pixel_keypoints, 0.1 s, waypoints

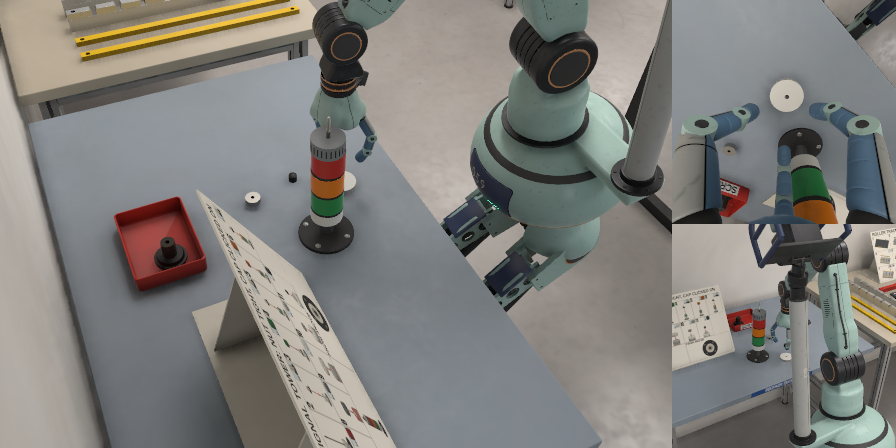R 2 -125 1258, -2 68 74, 54 63 -56, 65, tips 0 -40 146, 35 20 147, -35 20 147. Base. Camera 1712, 2 -67 -74

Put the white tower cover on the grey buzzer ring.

R506342532491396530517439530t500500500i501501500m500500500 B500500500
